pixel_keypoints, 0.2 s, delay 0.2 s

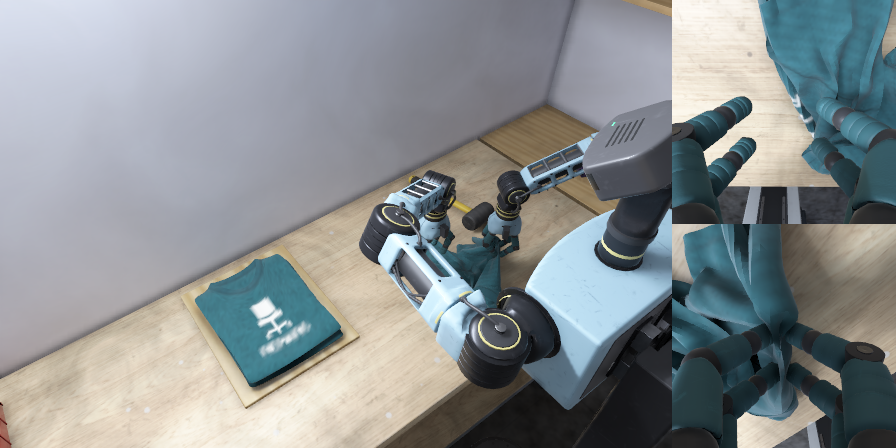R 451 68 1416, 6 71 70, 98 9 -17, 1, tips 18 -10 129, 19 7 128, -19 8 128, -19 -8 129. L 247 71 1343, 5 71 70, 83 -42 37, 47, tips 19 31 131, 19 -31 131, -19 -31 131, -19 31 131. Base. Camera 2049, -5 -71 -71

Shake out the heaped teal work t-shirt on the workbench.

R668489500658534499663535500t500519490i500474483m500473482r500528482 L596490500602529501581548498t500500500i500500500m500500500r500500500 B500500500
